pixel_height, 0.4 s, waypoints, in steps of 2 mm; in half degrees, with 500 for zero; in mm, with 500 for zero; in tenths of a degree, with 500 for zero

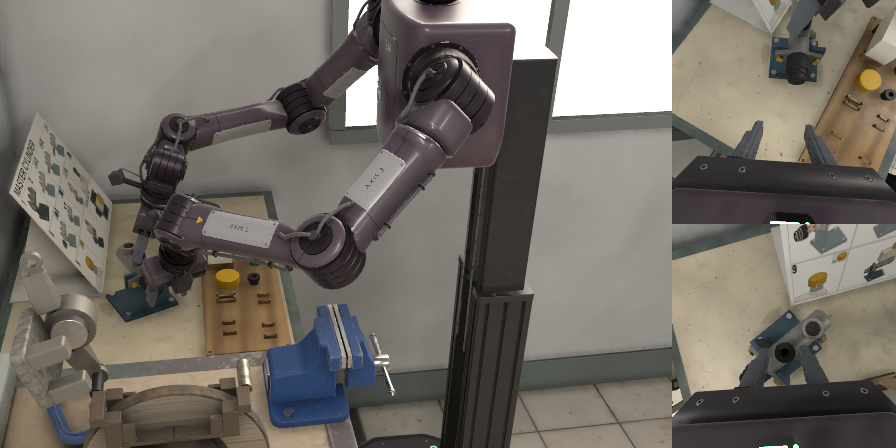R -384 947 1537, -34 94 1, 1 -1 100, 42. L -302 950 1383, -27 88 39, 82 0 57, 56. Base. Camera 1880, 1 49 87, 100 -2 0

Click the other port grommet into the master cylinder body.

R148242474500497500503 L166293465 B500500500
